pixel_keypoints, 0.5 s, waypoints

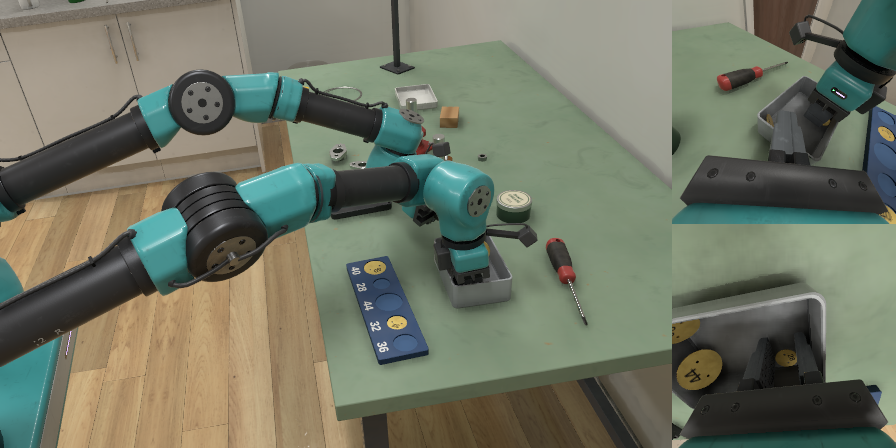R 223 105 1077, 18 81 56, 11 55 -83, 27. L 224 -2 1138, 64 60 -49, -77 42 -48, 0. Camera 726, -9 -82 -56

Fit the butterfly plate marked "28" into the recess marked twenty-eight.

R629469473630547473637570476 L577446503618509503627500505
